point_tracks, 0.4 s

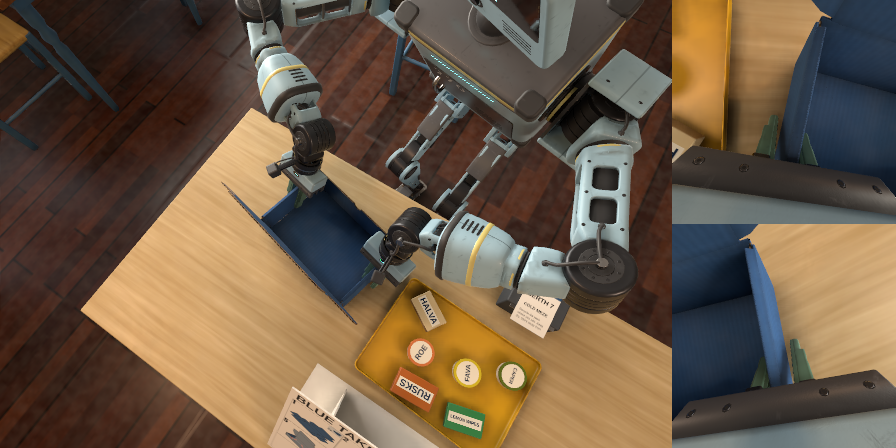R -105 -63 998, -28 59 76, -69 -67 26, 19. L 83 129 929, -30 56 77, -69 -68 23, 18. Base. Camera 946, -2 -33 -94
0: (303.9, 165.0, 0.906)
1: (298.7, 203.2, 0.992)
2: (288.5, 193.2, 1.003)
10: (391.2, 252.0, 0.837)
11: (364.5, 272.2, 0.933)
12: (376.0, 283.7, 0.924)
base: (0.000, 0.000, 0.000)

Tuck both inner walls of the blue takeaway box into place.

0: (304.5, 165.3, 0.902)
1: (297.3, 202.3, 0.990)
2: (287.4, 191.9, 0.999)
10: (390.5, 250.2, 0.833)
11: (365.3, 273.6, 0.927)
12: (377.1, 284.7, 0.916)
